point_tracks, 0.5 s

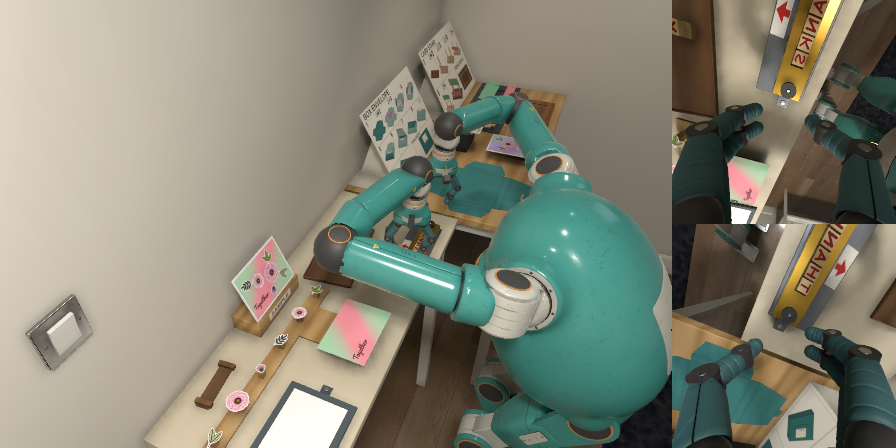R 286 -69 1468, -1 78 62, -100 4 -7, 46, tips 0 -32 145, 12 31 147, -12 31 147. L 183 63 1306, 0 78 63, 99 11 -13, 46, tips 0 32 145, 12 -31 146, -12 -31 146. Base. Camera 976, -3 -78 -62
0: (440.8, 163.1, 1.393)
1: (446.2, 198.6, 1.470)
2: (423.5, 199.3, 1.465)
3: (0.000, -0.032, 0.145)
4: (0.012, 0.031, 0.147)
5: (-0.012, 0.031, 0.147)
10: (411.3, 210.6, 1.230)
11: (419.9, 249.3, 1.302)
12: (393.9, 246.4, 1.310)
13: (0.000, 0.032, 0.145)
14: (0.012, -0.031, 0.146)
15: (-0.012, -0.031, 0.146)
base: (0.000, 0.000, 0.000)

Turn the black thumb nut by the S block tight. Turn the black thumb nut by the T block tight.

0: (444.7, 149.3, 1.394)
1: (450.1, 185.4, 1.471)
2: (427.3, 186.2, 1.466)
3: (0.000, -0.033, 0.145)
10: (408.0, 207.2, 1.194)
11: (417.3, 247.4, 1.265)
12: (390.4, 244.4, 1.274)
13: (0.000, 0.032, 0.146)
